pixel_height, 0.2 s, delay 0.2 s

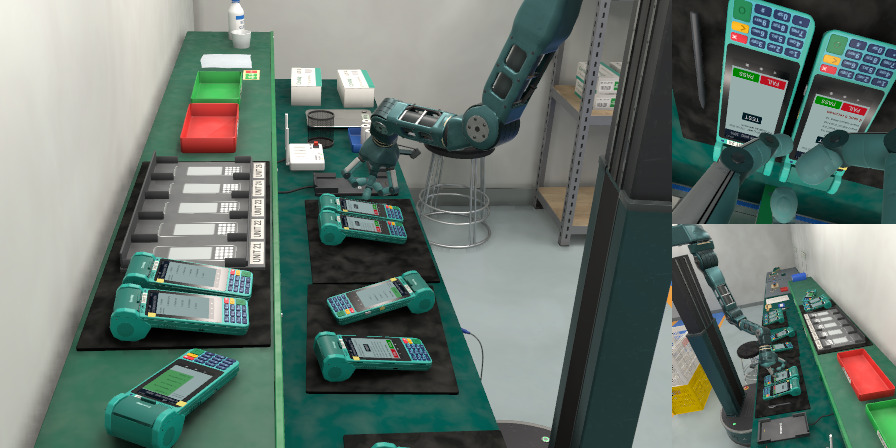R 95 807 1795, -22 97 7, -21 2 -98, 9, tips 0 0 152, 17 10 113, -17 10 113. Base. Camera 906, 1 44 90, 100 -3 0

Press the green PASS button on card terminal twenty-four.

R374208079492496494501t500500500i500500500m500500500 B500500500
